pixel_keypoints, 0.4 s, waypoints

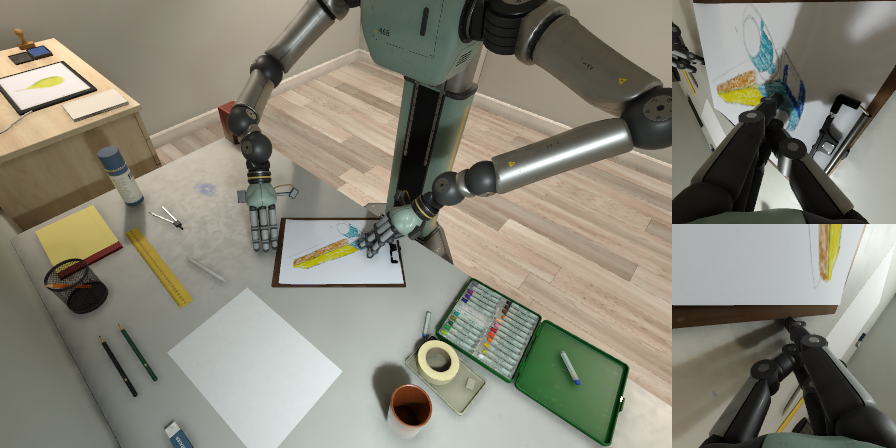R -184 41 926, 6 99 12, 24 10 -97, 0, tips 0 25 136, 23 9 156, 0 33 156, -23 9 155. L 102 56 915, -65 58 50, 75 38 54, 0, tips 0 -20 144, 23 -10 156, 0 -34 158, -23 -10 155. Camera 722, 0 -68 -73

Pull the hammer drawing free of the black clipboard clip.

R424453500428522500429523500t500505495i500499499m500486498r500499500 L570492503537535504532531504t500483488i500501500m500523498r500502500
